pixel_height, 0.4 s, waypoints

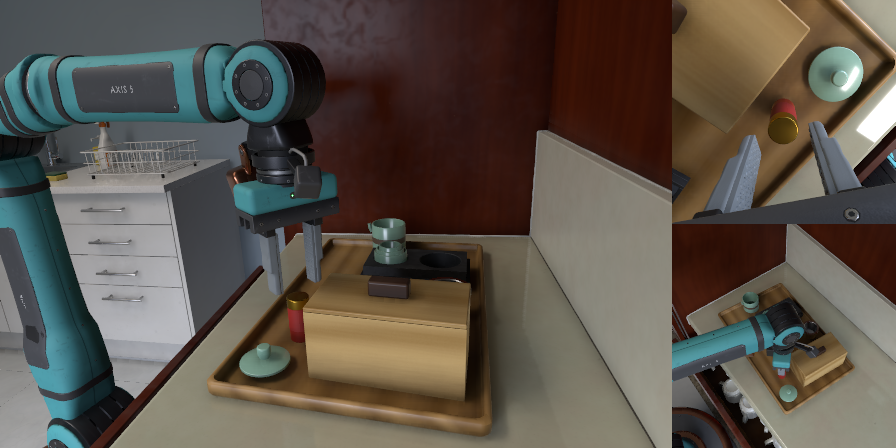R -63 221 499, 0 100 0, -82 0 -57, 42. Camera 311, -2 30 95, 100 6 0

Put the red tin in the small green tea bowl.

R297300057
